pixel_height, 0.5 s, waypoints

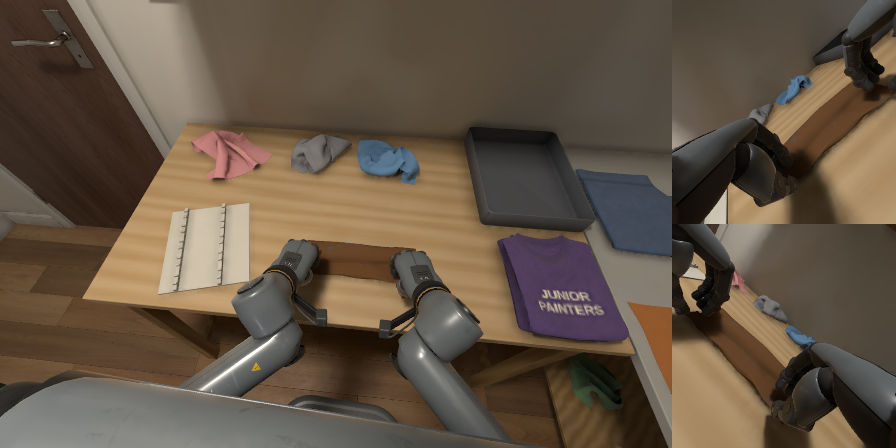R 136 608 283, -1 96 26, -10 -26 96, 15, tips 17 31 123, 25 62 124, 6 62 124, -14 63 121. L -58 609 305, 6 97 24, -24 24 -94, 14, tips 17 -31 124, 25 -62 124, 6 -62 124, -14 -62 121. Base. Head 8 55. Camera 649, 0 82 57, 100 0 0

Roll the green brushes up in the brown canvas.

R400274059492500500499t500500500i500501500m500500500r500500500 L308265057493500501501t500500500i500500500m500500500r500500500 B500500500
